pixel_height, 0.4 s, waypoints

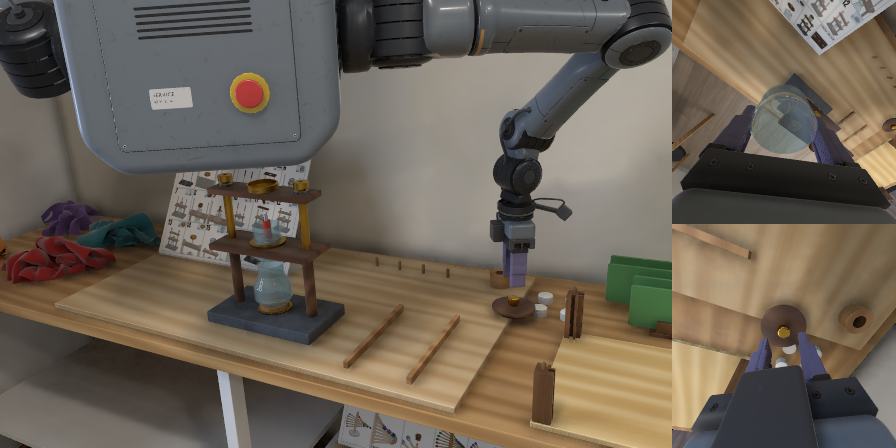R 316 521 1132, 0 100 0, 0 0 100, 40. L -275 214 1262, -1 100 0, 100 1 1, 78. Base. Camera 611, -2 33 95, 100 7 0

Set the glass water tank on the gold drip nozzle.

R513274090500500500500 L240119420500499499490 B500500500
